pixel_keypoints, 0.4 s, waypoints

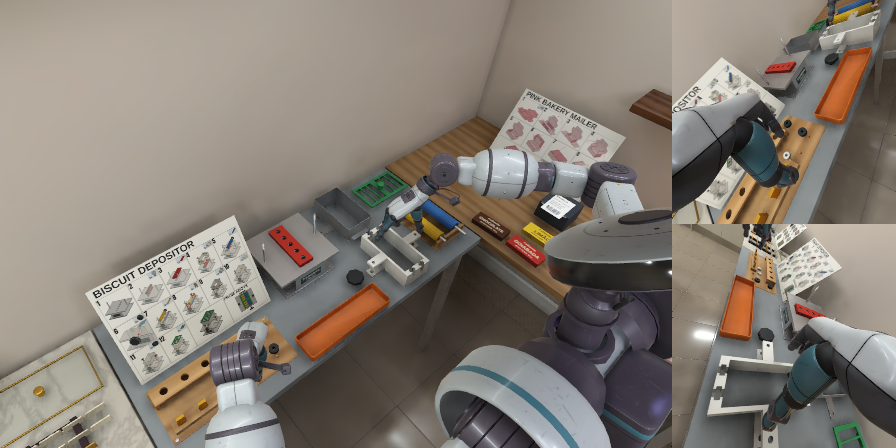R 202 27 1451, -3 68 73, -96 17 -20, 86, tips 22 -14 152, 22 129 153, 8 55 96. L -192 337 1127, -4 68 73, 6 73 -68, 40, tips 22 -16 153, 22 -99 155, 9 -54 93. Base. Camera 2052, 4 -68 -73

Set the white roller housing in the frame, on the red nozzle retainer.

R567473503578508503544517502t500500500i500500500m501499497 L418664500422715502423685498t500500500i500500500m500500500 B500500500
